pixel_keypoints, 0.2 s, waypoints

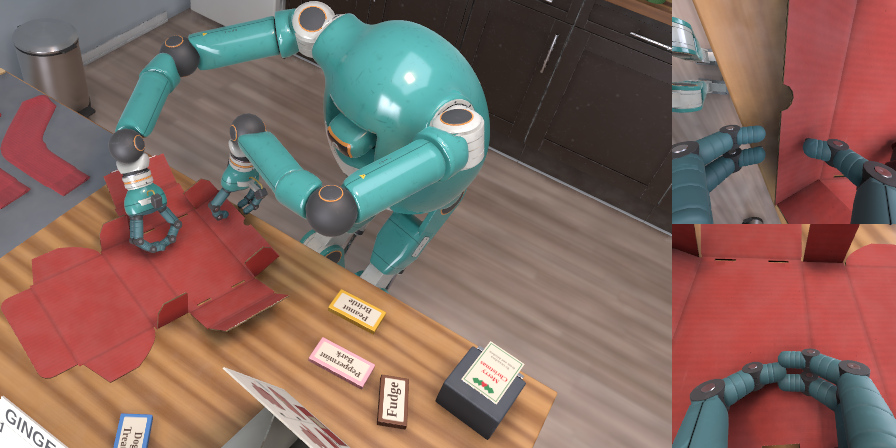R -378 57 1429, 25 94 25, -75 35 -57, 0, tips 0 -7 128, 12 3 130, -12 1 127. L -234 -23 1513, -23 72 66, -73 32 -60, 36, tips 0 27 129, 12 -26 131, -12 -26 130. Base. Camera 1128, 12 -68 -72

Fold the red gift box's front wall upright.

R309464505330538506323543506t500501501i500500500m500501503 L403426503385492500402483499t500501500i500500499m500499499 B500500500
